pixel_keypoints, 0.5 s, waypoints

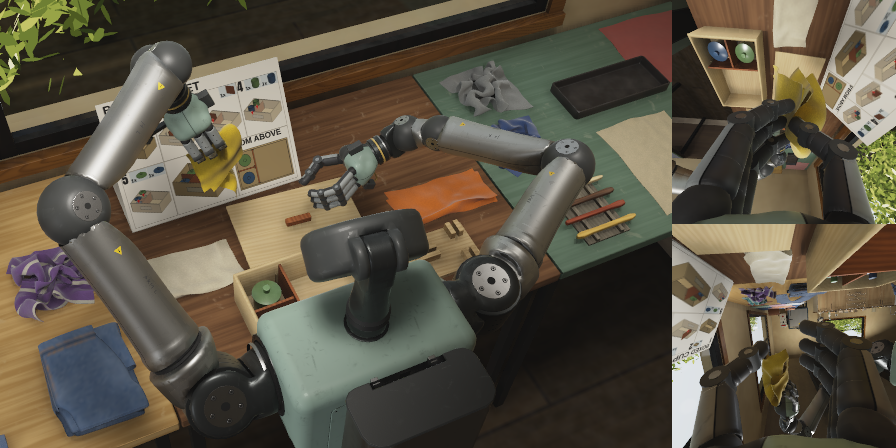R -49 -75 1797, -86 50 -7, 46 70 -54, 35, tips 0 -27 145, 23 26 147, 0 25 146, -23 25 147. L -235 -140 1587, 27 49 83, -42 -72 55, 0, tips 0 14 144, 23 3 144, 0 -3 147, -23 4 145. Base. Camera 1554, 5 -62 -78

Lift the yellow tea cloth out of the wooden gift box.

R524403500471434499481457501t500500500i500500500m500500500r500500500 L340338503370385503374396503t500496499i500500500m500505498r500501500 B500500500
